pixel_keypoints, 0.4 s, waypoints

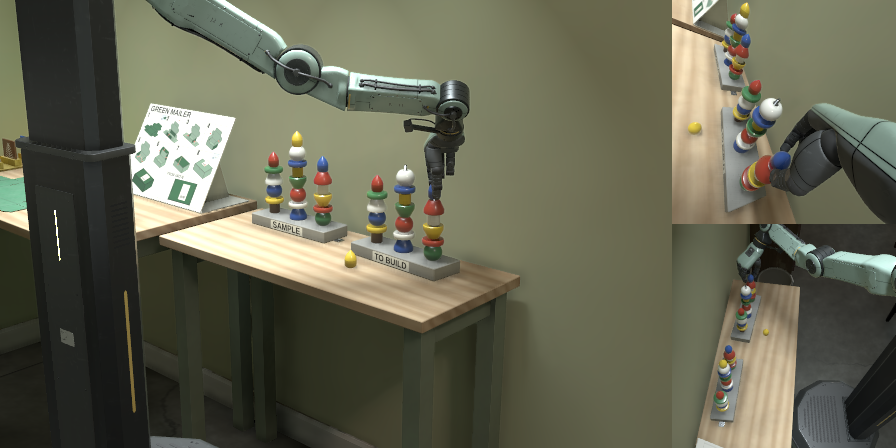R 236 -83 2138, 0 96 28, -1 -28 96, 17, tips 19 31 149, 20 81 150, 8 52 89, -13 48 79. Camera 738, 0 -96 -28

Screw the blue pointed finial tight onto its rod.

R599373500597449504597446496t502516496i502484496m500500497r500500497
